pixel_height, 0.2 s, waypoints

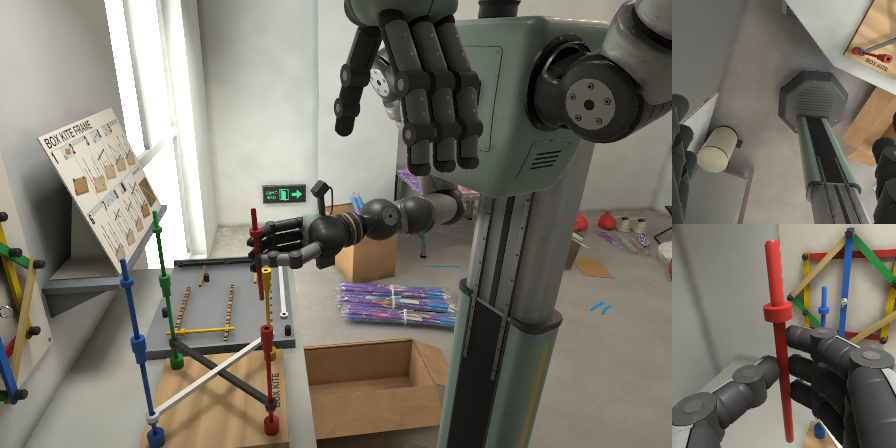R -111 303 602, -84 6 -54, -55 -1 84, 2, tips 0 -11 144, 23 9 146, 0 9 147, -23 9 146. L 45 68 375, 0 100 0, -47 0 88, 126, tips 0 76 145, 23 -74 147, 0 -74 147, -23 -74 147. Base. Camera 670, 1 38 93, 100 -2 0

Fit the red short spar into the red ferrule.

R266262362498499503498t500519490i500490495m500489495r500489495 L386132602 B500500500
